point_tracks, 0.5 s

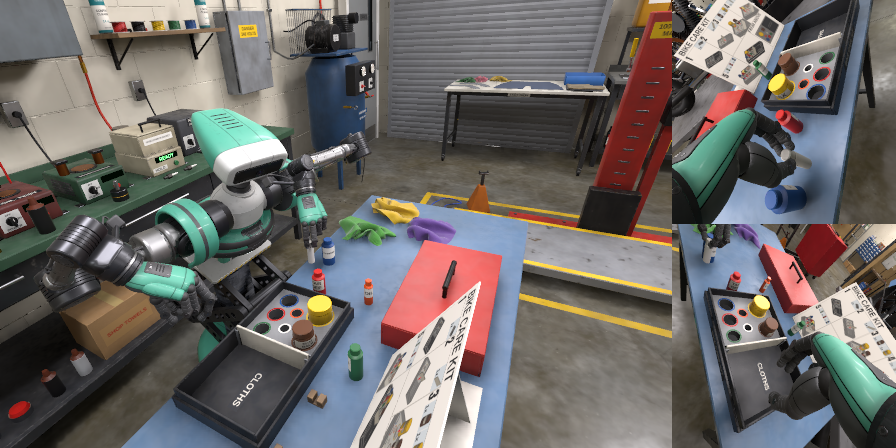R -278 169 660, 6 87 49, 96 -18 20, 36, tips 15 22 124, 23 72 125, 6 72 125, -10 40 66, -22 39 59. L -78 52 1034, 6 87 49, -27 -46 84, 10, tips 15 -34 124, 24 -59 125, 5 -59 125, -10 -42 56, -22 -42 51. Base. Camera 663, -5 -87 -49
0: (167.3, 261.4, 0.601)
1: (170.2, 317.2, 0.654)
2: (201.5, 310.3, 0.666)
3: (0.015, 0.022, 0.124)
4: (0.023, 0.072, 0.125)
5: (0.006, 0.072, 0.125)
6: (-0.010, 0.040, 0.066)
7: (-0.022, 0.039, 0.059)
10: (304.0, 204.0, 0.974)
11: (307.2, 238.1, 1.046)
12: (309.2, 243.2, 1.021)
13: (0.015, -0.034, 0.124)
14: (0.024, -0.059, 0.125)
15: (0.005, -0.059, 0.125)
16: (-0.010, -0.042, 0.056)
17: (-0.022, -0.042, 0.051)
base: (0.000, 0.000, 0.000)

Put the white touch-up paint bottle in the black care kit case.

0: (167.3, 261.5, 0.600)
1: (170.1, 317.3, 0.654)
2: (201.5, 310.3, 0.665)
4: (0.023, 0.073, 0.125)
6: (-0.010, 0.040, 0.065)
7: (-0.021, 0.039, 0.058)
10: (298.0, 189.8, 0.917)
11: (302.3, 227.8, 0.984)
12: (303.6, 231.3, 0.967)
13: (0.016, -0.047, 0.120)
14: (0.023, -0.052, 0.123)
15: (0.005, -0.052, 0.122)
16: (-0.010, -0.042, 0.057)
17: (-0.021, -0.041, 0.051)
